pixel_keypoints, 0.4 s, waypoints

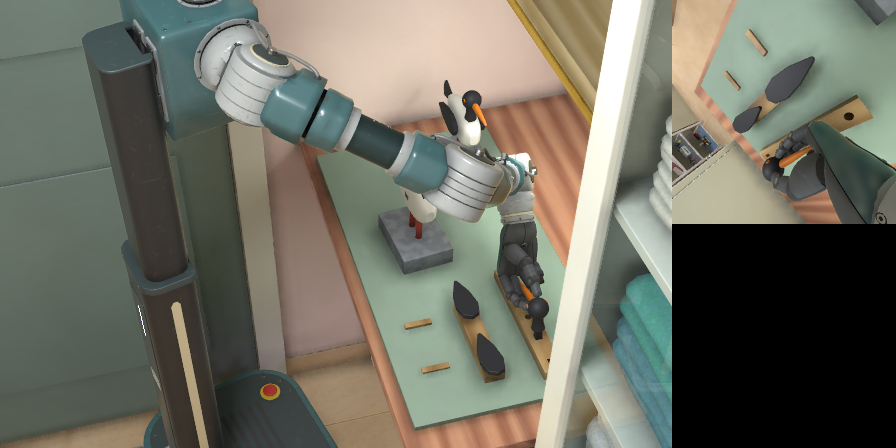R 340 127 1849, 34 74 -59, -22 67 71, 20, tips 15 30 124, 24 64 125, 6 65 125, -10 40 66, -22 39 60. Base. Camera 2290, -3 -71 -70

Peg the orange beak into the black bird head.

R650494519681559520675577518t500500500i499501500m500500500r500500500l500500500 B500500500
